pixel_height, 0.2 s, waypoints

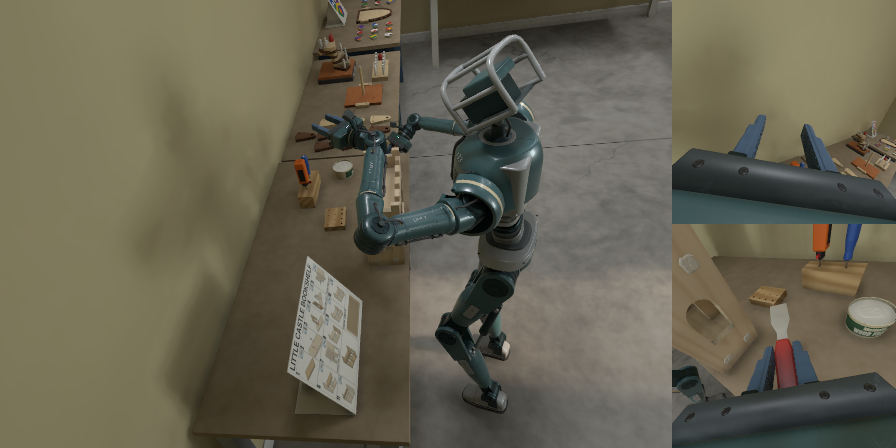R 8 1252 1710, -72 51 -47, -55 0 84, 25. L -172 744 1248, -74 -6 66, 67 0 75, 50. Base. Camera 1386, -12 68 72, 99 17 0

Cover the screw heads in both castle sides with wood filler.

R385158135500500500475 L321122642500500500500 B536481538
